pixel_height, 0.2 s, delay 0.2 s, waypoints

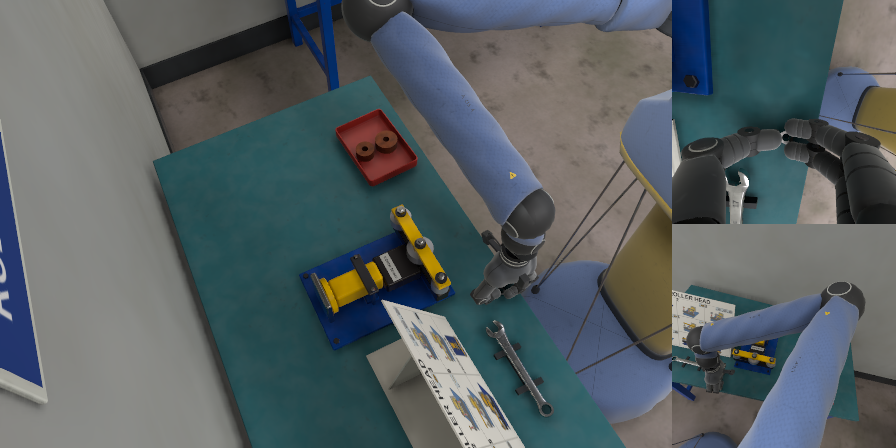R 266 1175 500, 1 100 0, 89 -1 46, 2, tips 0 -14 158, 15 10 161, -15 11 161. Base. Camera 1182, -7 86 51, 100 8 0

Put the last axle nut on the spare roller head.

R500288026500500500498t500511494i500490494m500490494 B500500500
